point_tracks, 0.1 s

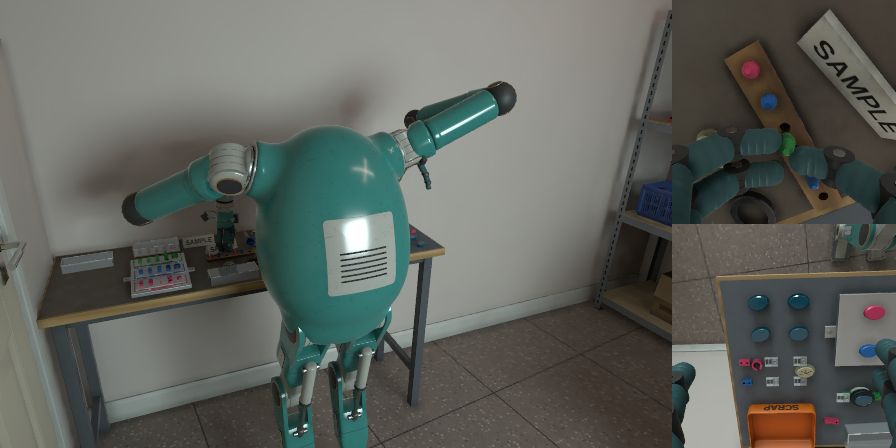R 261 -126 1652, -1 92 38, -92 15 -37, 126, tips 0 -75 146, 12 74 147, -12 74 147. L -366 86 1605, -2 92 38, 12 -38 92, 3, tips 0 12 129, 12 -10 131, -12 -7 130. Base. Camera 722, 1 -93 -38
0: (411.7, 153.5, 1.606)
1: (427.0, 184.6, 1.679)
2: (391.2, 189.6, 1.625)
3: (0.000, -0.075, 0.146)
4: (0.012, 0.074, 0.147)
5: (-0.012, 0.074, 0.147)
10: (224.9, 215.6, 1.559)
11: (228.5, 246.9, 1.615)
12: (226.2, 249.9, 1.594)
13: (0.000, 0.012, 0.129)
14: (0.012, -0.010, 0.131)
15: (-0.012, -0.007, 0.130)
base: (0.000, 0.000, 0.000)

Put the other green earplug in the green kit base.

10: (223.9, 213.8, 1.555)
11: (227.5, 245.4, 1.610)
12: (225.3, 247.9, 1.591)
13: (0.000, 0.010, 0.128)
14: (0.012, -0.008, 0.130)
